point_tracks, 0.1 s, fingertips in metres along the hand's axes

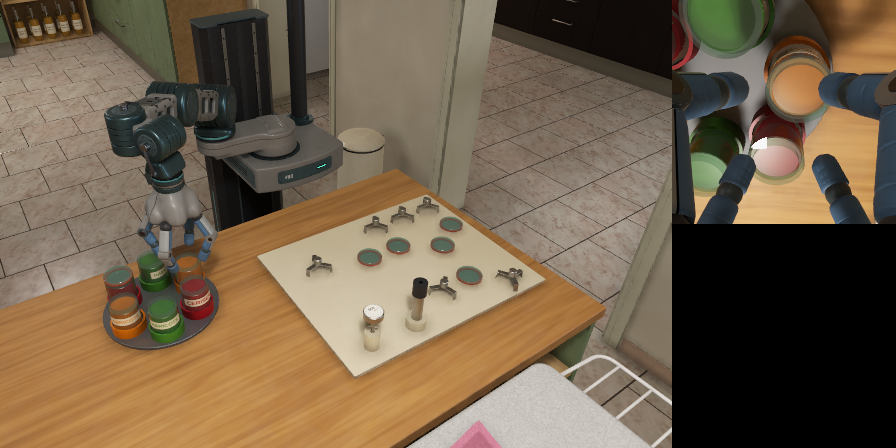R -322 58 1165, -1 82 57, 99 8 -9, 72, tips 0 -46 157, 45 0 158, 0 45 158, -45 0 158. Base. Camera 847, 0 -81 -58
0: (171.4, 202.3, 1.097)
1: (159.1, 249.0, 1.170)
2: (201.7, 252.7, 1.161)
3 thumb: (0.000, -0.046, 0.157)
4 index: (0.045, 0.000, 0.158)
5 middle: (0.000, 0.045, 0.158)
6 ring: (-0.045, 0.000, 0.158)
base: (0.000, 0.000, 0.000)

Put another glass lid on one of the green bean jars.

0: (202.6, 199.5, 1.111)
1: (189.2, 245.6, 1.185)
2: (231.4, 248.9, 1.176)
4 index: (0.046, 0.000, 0.158)
6 ring: (-0.046, 0.000, 0.158)
